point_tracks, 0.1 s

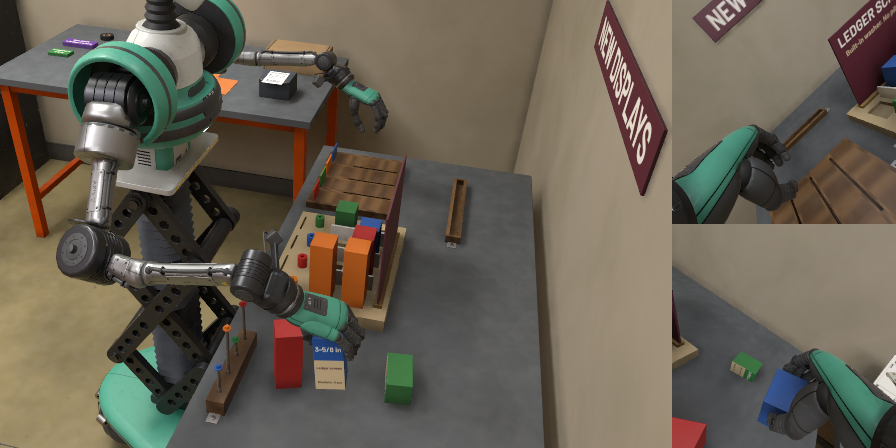R -9 199 1151, 7 69 72, 100 -2 -8, 47, tips 15 15 124, 21 77 125, 4 77 125, -12 77 122, -28 82 109. L 94 -271 1881, 17 87 46, -89 -6 45, 28, tips 15 -25 124, 21 -68 125, 4 -68 125, -12 -69 122, -28 -71 110. Base. Camera 1804, 5 -83 -56
0: (323.9, 296.0, 1.064)
1: (310.4, 338.1, 1.154)
2: (349.0, 338.1, 1.148)
3: (0.015, 0.015, 0.124)
4: (0.021, 0.077, 0.125)
5: (0.004, 0.077, 0.125)
6: (-0.012, 0.077, 0.122)
7: (-0.028, 0.082, 0.109)
10: (361.7, 86.4, 1.825)
11: (360.5, 127.3, 1.892)
12: (376.1, 127.3, 1.870)
13: (0.015, -0.025, 0.124)
14: (0.021, -0.068, 0.125)
15: (0.004, -0.068, 0.125)
16: (-0.012, -0.069, 0.122)
17: (-0.028, -0.071, 0.110)
base: (0.000, 0.000, 0.000)

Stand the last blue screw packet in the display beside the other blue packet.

0: (294.1, 272.6, 1.058)
1: (291.4, 324.0, 1.137)
2: (321.8, 321.8, 1.131)
3: (0.016, 0.036, 0.120)
4: (0.021, 0.064, 0.123)
5: (0.004, 0.072, 0.124)
6: (-0.012, 0.073, 0.121)
10: (361.6, 86.3, 1.825)
11: (360.4, 127.3, 1.892)
12: (376.0, 127.2, 1.870)
13: (0.016, -0.025, 0.124)
15: (0.004, -0.068, 0.126)
